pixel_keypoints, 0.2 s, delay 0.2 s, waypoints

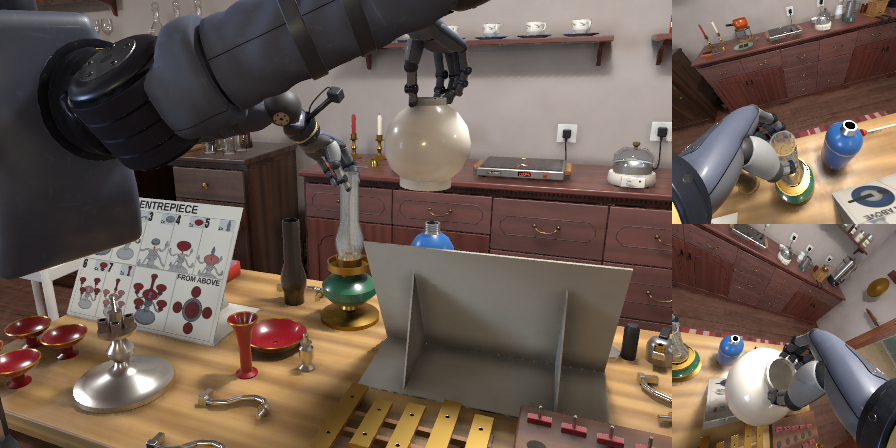R 153 -212 902, -1 94 35, 78 -21 59, 49, tips 15 13 124, 21 76 125, 3 77 126, -12 70 121, -28 73 109. L 31 -90 1158, 45 88 13, -30 29 -91, 35, tips 15 -22 125, 21 -71 125, 4 -73 125, -12 -66 122, -28 -68 110. Base. Camera 571, -2 -96 -29

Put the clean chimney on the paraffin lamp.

R595194499579309504601306495t502527495i499484497m501489497r500499500l500500500 L487361500509441495517430504t500507500i500493500m500493500r500490500l500490500 B500500500
